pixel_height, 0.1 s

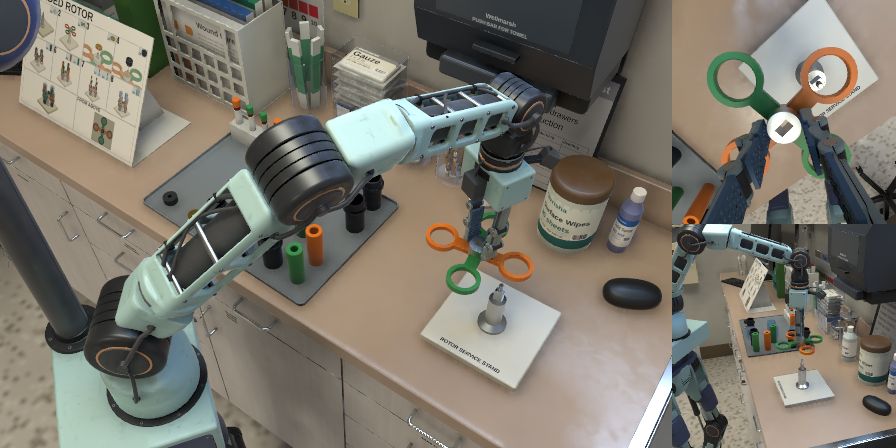R 215 866 723, -2 100 0, 47 1 -88, 34. Base. Camera 1077, -2 75 66, 100 3 0

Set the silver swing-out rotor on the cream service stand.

R501251205500505499492 B500500500
